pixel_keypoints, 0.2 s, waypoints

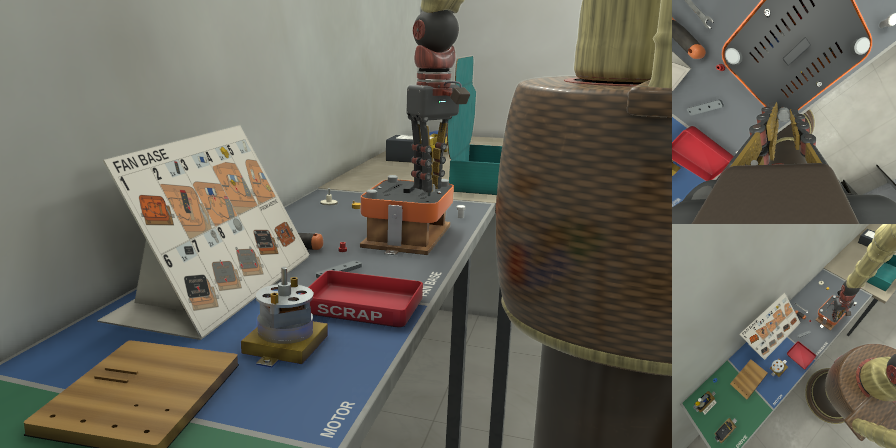R 182 -87 1313, 0 96 27, 85 -14 50, 19. Base. Camera 414, 0 -96 -27

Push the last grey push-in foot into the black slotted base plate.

R593345502583439503597436501
